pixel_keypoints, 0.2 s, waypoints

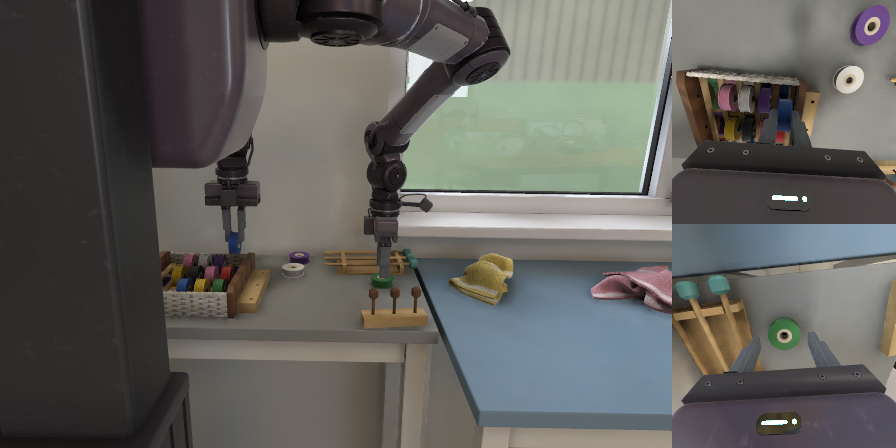R 104 95 1041, -1 96 26, -2 26 -96, 68. L -224 26 1033, -2 96 27, 100 2 -1, 17. Camera 411, 1 -96 -27

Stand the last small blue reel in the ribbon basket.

R548485500 L396441501403521501394520501
